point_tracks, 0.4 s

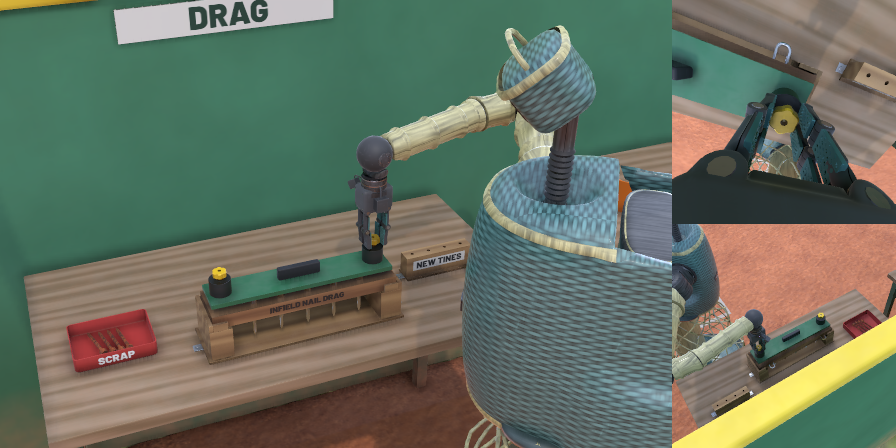R 94 31 2183, 1 86 50, 91 -22 36, 31. Camera 2116, 0 -86 -51
0: (372.8, 193.5, 2.122)
1: (363.0, 237.6, 2.174)
2: (381.1, 233.1, 2.192)

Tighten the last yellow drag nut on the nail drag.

0: (372.6, 193.6, 2.122)
1: (368.4, 234.7, 2.186)
2: (375.8, 236.2, 2.179)
